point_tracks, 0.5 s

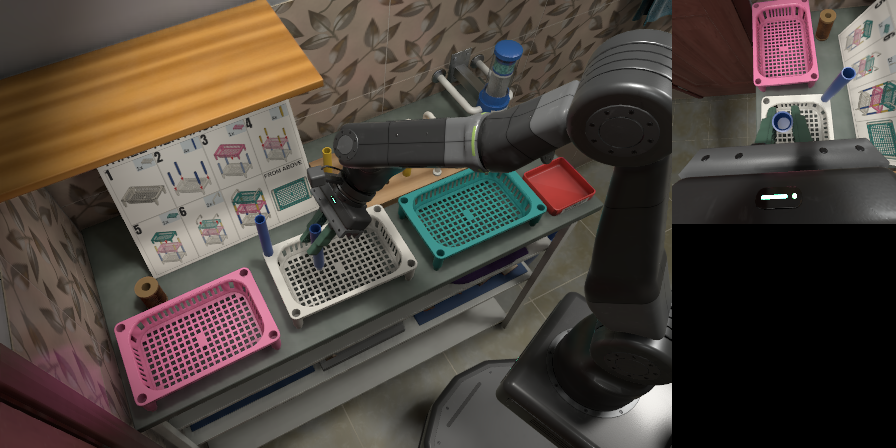R -44 33 932, -54 68 50, -46 -73 50, 19. Camera 1000, -2 -55 -83
0: (347.4, 194.2, 0.872)
1: (315.1, 250.1, 0.922)
2: (305.6, 233.6, 0.941)

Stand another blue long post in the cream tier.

0: (325.3, 222.3, 0.851)
1: (294.1, 276.9, 0.902)
2: (287.8, 268.0, 0.912)
